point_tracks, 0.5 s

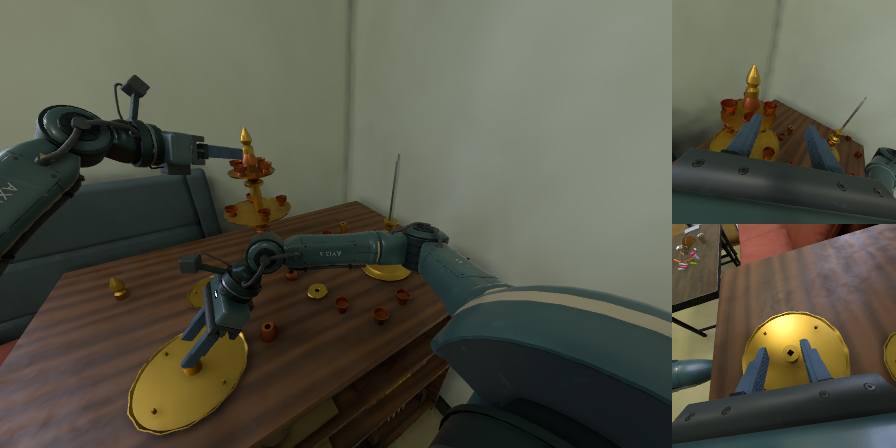R -251 211 387, -62 78 0, -51 -41 76, 44. L -229 -148 464, 52 -18 84, 85 24 -48, 60. Base. Head -39 29. Camera 439, 0 -88 -48
0: (233.2, 290.8, 0.388)
1: (190.2, 361.2, 0.363)
2: (189.6, 330.8, 0.412)
10: (155.6, 144.8, 0.363)
11: (236.8, 152.9, 0.445)
12: (213.1, 149.7, 0.483)
base: (0.000, 0.000, 0.000)
head: (-0.681, 0.499)

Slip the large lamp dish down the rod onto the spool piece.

0: (232.1, 294.6, 0.391)
1: (189.4, 364.4, 0.367)
2: (189.0, 333.8, 0.415)
10: (155.4, 144.8, 0.363)
11: (236.7, 152.9, 0.445)
12: (213.0, 149.7, 0.483)
head: (-0.684, 0.499)
